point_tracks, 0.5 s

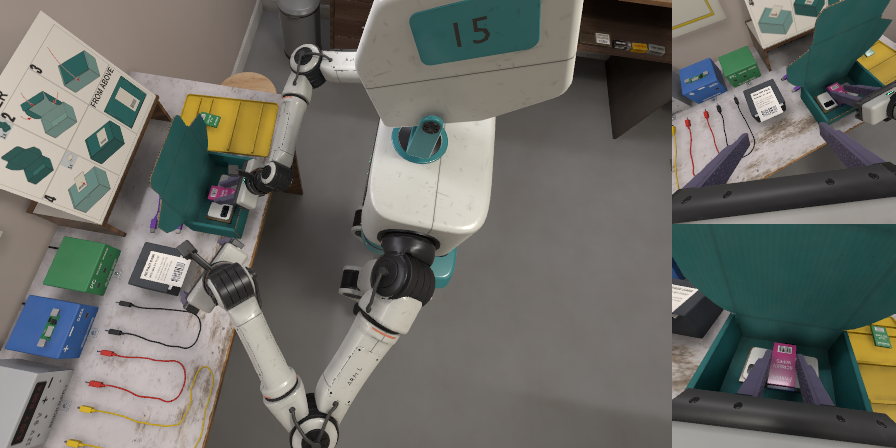R -337 -92 1018, -74 9 66, 17 -93 32, 44. L -300 103 789, -50 1 87, 50 -82 29, 128. Base. Camera 1792, 2 -33 -94
0: (244.3, 185.1, 0.939)
1: (218.2, 201.6, 1.008)
2: (224.2, 182.2, 1.028)
10: (214.3, 274.3, 0.685)
11: (223.4, 241.0, 0.811)
12: (184.1, 296.1, 0.768)
base: (0.000, 0.000, 0.000)

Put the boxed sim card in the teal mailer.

0: (243.3, 181.5, 0.919)
1: (216.2, 200.5, 0.986)
2: (223.5, 177.1, 1.011)
10: (214.3, 274.4, 0.685)
11: (223.5, 241.0, 0.811)
12: (184.1, 296.1, 0.768)
